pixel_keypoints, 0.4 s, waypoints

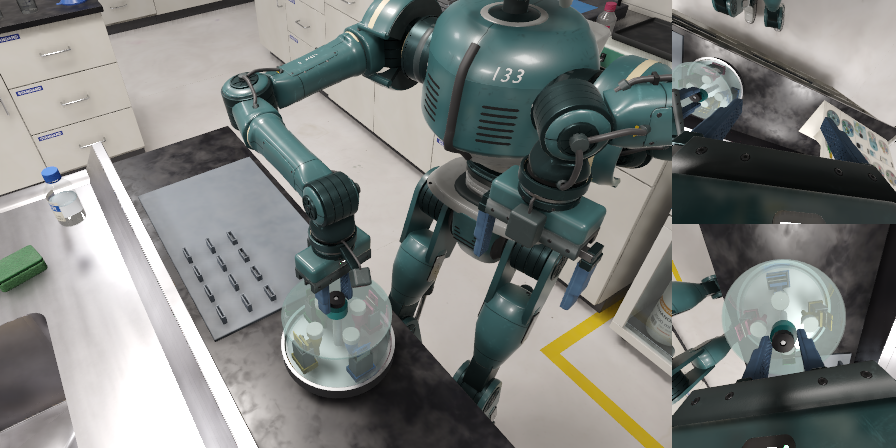R -1 120 837, 3 74 68, -77 45 -46, 36. L 228 56 630, 3 74 67, 68 48 -55, 110. Base. Camera 797, -3 -74 -67

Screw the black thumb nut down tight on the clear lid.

R496530500506599497491619503 L710453500
